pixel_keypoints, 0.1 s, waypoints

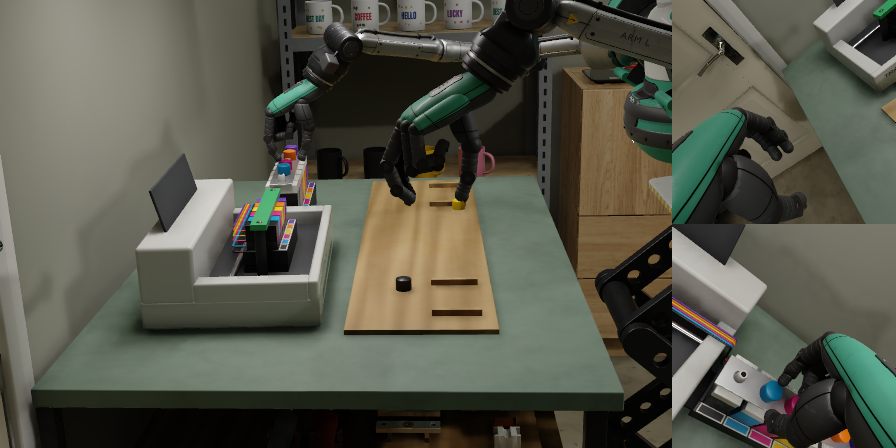R -84 -126 1726, 4 96 27, -100 3 7, 16, tips 15 25 124, 16 68 125, 7 43 68, -10 40 60, -22 41 55. L 110 -38 1067, 5 96 29, 99 -2 -10, 43, tips 15 -18 125, 24 -76 125, 6 -76 125, -10 -40 66, -21 -39 59. Base. Camera 528, -4 -96 -29

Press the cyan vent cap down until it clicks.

R455302501469400501448402501t500500500i500500500m499500505r500500503l500499504 L595286500623446500571447500t500500500i499500500m500499500r500500500l500500500 B501500500
